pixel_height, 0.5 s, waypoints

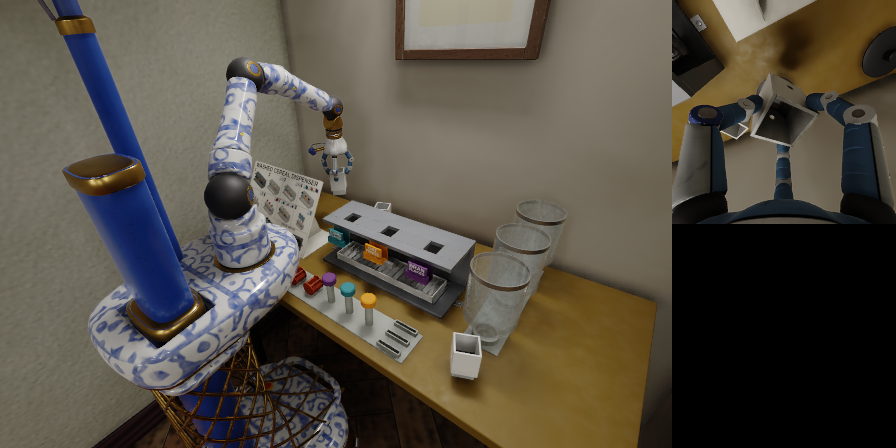R -37 497 1187, -1 99 11, 9 -11 99, 58, tips 0 -35 146, 32 18 146, -34 18 146. Base. Camera 716, -4 52 85, 100 8 0

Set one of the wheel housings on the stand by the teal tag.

R344172279494432497485t500512497i481493494m519492494
